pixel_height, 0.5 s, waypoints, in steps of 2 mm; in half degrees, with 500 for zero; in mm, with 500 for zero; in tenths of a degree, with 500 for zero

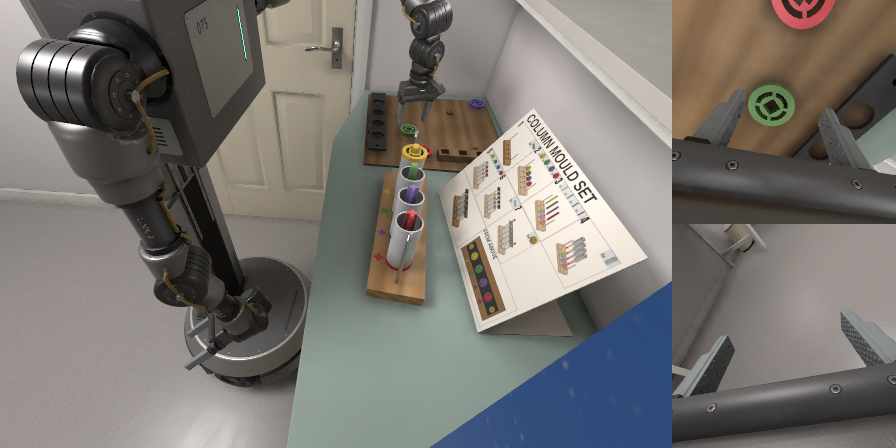R -374 900 347, -81 37 -46, -32 39 87, 110. L 260 551 962, 0 100 0, -97 0 -25, 76. Base. Camera 1487, 2 74 67, 100 -2 0

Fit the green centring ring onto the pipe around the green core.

R191347294 L409121455500500500500 B500500500
